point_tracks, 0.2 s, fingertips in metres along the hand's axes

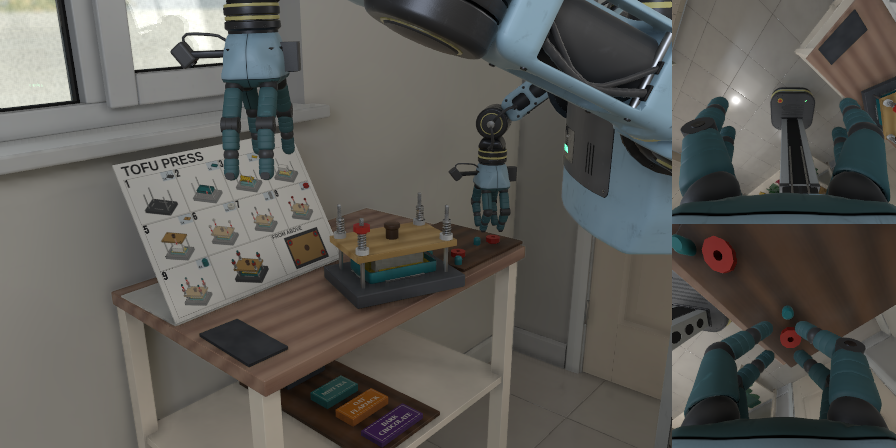R 334 -3 1372, 3 95 31, -8 -30 95, 22, tips 19 -19 131, 19 20 131, -19 19 131, -19 -19 131. L -84 -79 715, 4 95 31, 10 -31 95, 112, tips 19 66 131, 19 -66 131, -19 -66 131, -19 66 131. Base. Camera 489, -3 -95 -31
0: (490.8, 167.8, 1.336)
1: (491.2, 224.5, 1.352)
2: (485.2, 218.6, 1.392)
3 thumb: (0.019, -0.019, 0.131)
4 index: (0.019, 0.020, 0.131)
5 middle: (-0.019, 0.019, 0.131)
6 ring: (-0.019, -0.019, 0.131)
10: (253.2, 44.2, 0.679)
11: (272.5, 142.9, 0.778)
12: (247.6, 166.5, 0.653)
13 thumb: (0.019, 0.066, 0.131)
14 index: (0.019, -0.066, 0.131)
15 middle: (-0.019, -0.066, 0.131)
16 ring: (-0.019, 0.066, 0.131)
base: (0.000, 0.000, 0.000)

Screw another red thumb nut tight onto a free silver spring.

0: (491.5, 167.5, 1.336)
1: (492.1, 224.2, 1.353)
2: (486.0, 218.3, 1.394)
6 ring: (-0.019, -0.020, 0.131)
10: (253.3, 44.2, 0.679)
11: (272.5, 142.9, 0.778)
12: (247.6, 166.5, 0.653)
